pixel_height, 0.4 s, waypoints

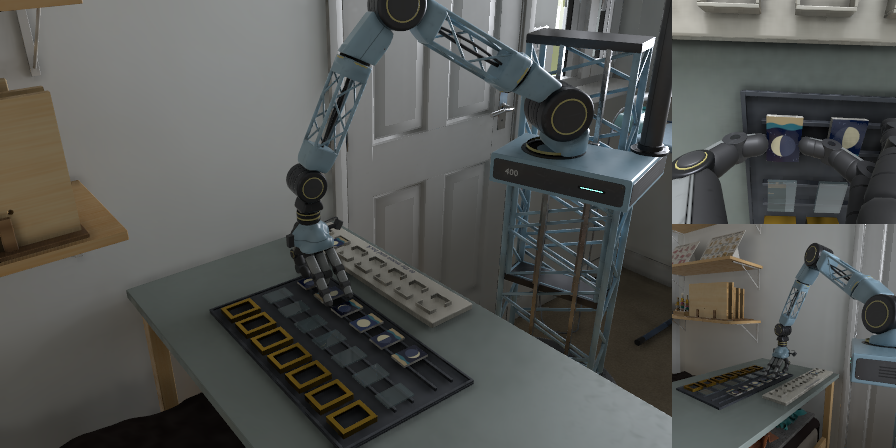R -91 862 1447, 0 100 0, 56 0 -83, 36, tips 0 -31 158, 30 122 159, 0 28 159, -30 122 159. Base. Camera 882, -1 43 90, 100 3 0

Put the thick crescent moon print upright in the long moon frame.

R312277028500500500497t500501499i500495505m500498500r500494504 B500500500
